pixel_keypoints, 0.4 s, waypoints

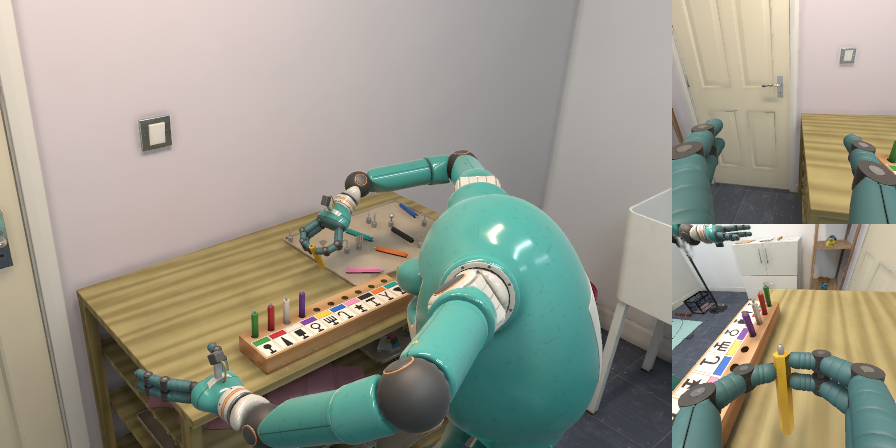R -61 72 1746, -51 76 -41, -81 -26 53, 10, tips 0 -15 129, 12 12 130, -12 12 130. L -276 248 1218, -72 -28 64, 70 -25 68, 126, tips 0 75 145, 12 -74 147, -12 -74 147. Base. Camera 977, 3 -89 -45

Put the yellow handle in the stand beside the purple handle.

R506533466482573449475569446t500513492i500489494m500490495 L385752500 B500500500
